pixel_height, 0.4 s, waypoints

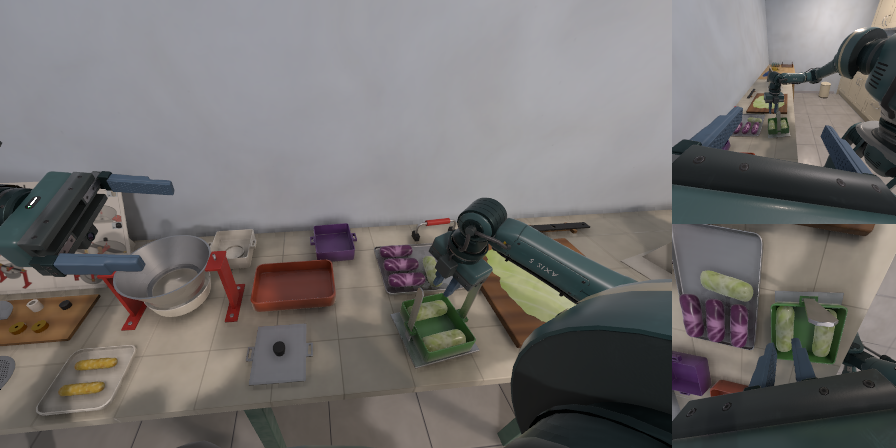R 243 491 401, -3 99 13, 48 13 -87, 22. L -233 208 270, 98 15 12, 9 22 -97, 110. Base. Head -25 38. Camera 626, 0 62 79, 100 0 0

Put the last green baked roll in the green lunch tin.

R446258177500464494500 L147220417 B500501500
